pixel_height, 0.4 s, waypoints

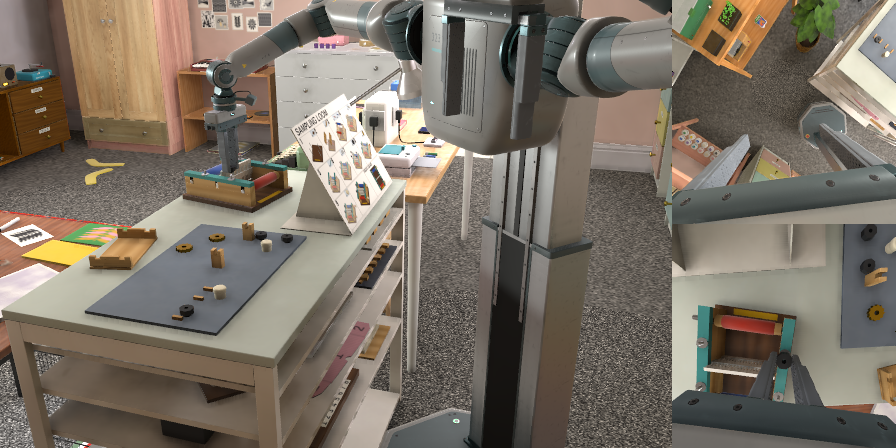R -312 574 1844, 1 100 0, -50 0 -86, 26. L 182 203 839, 0 100 0, -45 0 89, 128. Base. Camera 698, -1 38 92, 100 2 0

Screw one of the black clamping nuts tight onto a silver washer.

R229166121500500500474 L483115496500500500500 B500500500
